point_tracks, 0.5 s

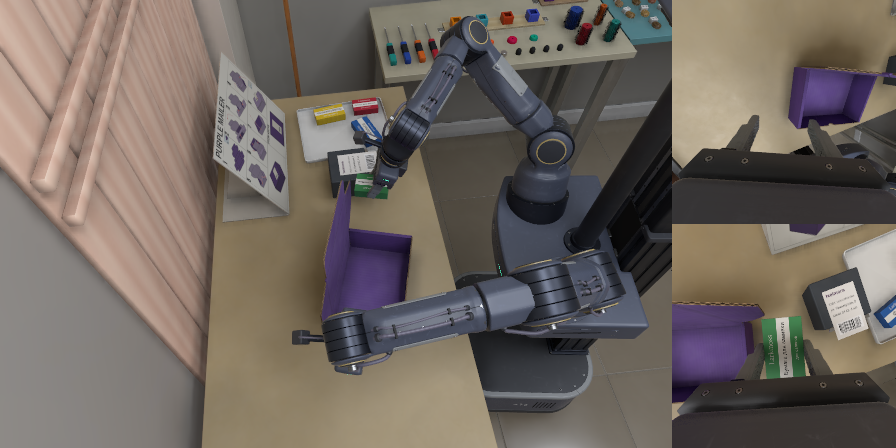R 95 -101 1228, -27 44 86, 16 -86 49, 53. L 40 234 965, 11 26 96, 14 -96 24, 70. Base. Camera 1928, -5 -57 -82
0: (390.3, 156.2, 1.125)
1: (370.9, 194.8, 1.210)
2: (374.5, 170.9, 1.246)
10: (350.6, 339.7, 0.850)
11: (358.2, 318.6, 0.976)
12: (352.2, 364.9, 0.955)
base: (0.000, 0.000, 0.000)

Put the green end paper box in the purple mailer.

0: (392.6, 204.7, 1.081)
1: (371.7, 241.3, 1.164)
2: (375.7, 217.4, 1.200)
10: (350.6, 339.7, 0.850)
11: (358.3, 318.6, 0.976)
12: (352.3, 364.9, 0.955)
